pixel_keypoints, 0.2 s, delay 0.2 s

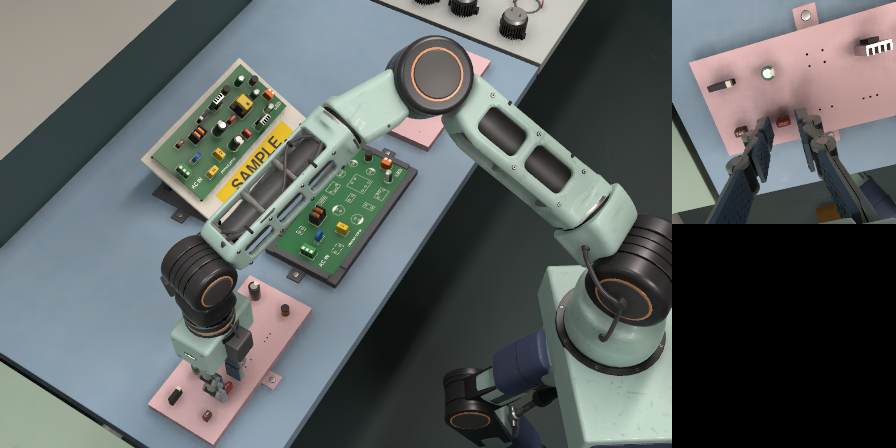R -156 220 1211, 0 58 81, 52 -69 50, 28. Base. Camera 1158, 0 -59 -81

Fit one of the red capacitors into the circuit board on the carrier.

R381675506381753506401715506 B500500500
